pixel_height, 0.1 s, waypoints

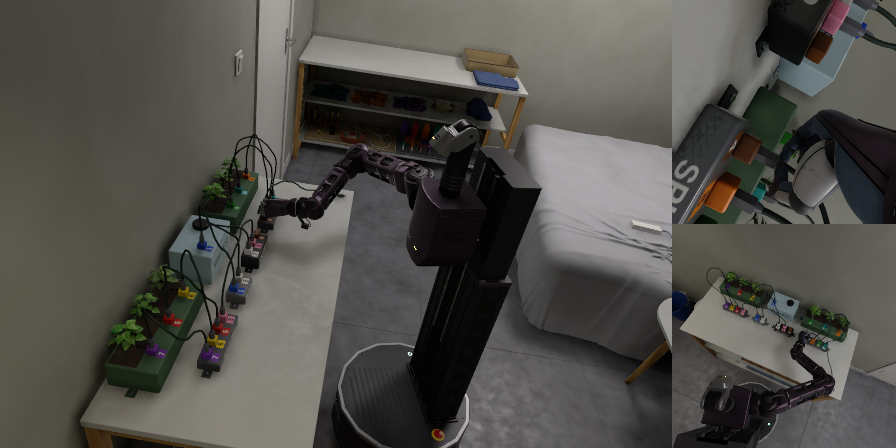R -148 997 1506, -65 27 71, -75 -5 -66, 0, tips 13 27 90, 16 41 91, 6 38 52, -9 36 47, -18 35 43. Base. Camera 1075, 7 57 82, 99 -12 0

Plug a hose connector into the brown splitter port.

R261206080500500501500t503517490i504483486m500500500r500499500l501499500 B500500500
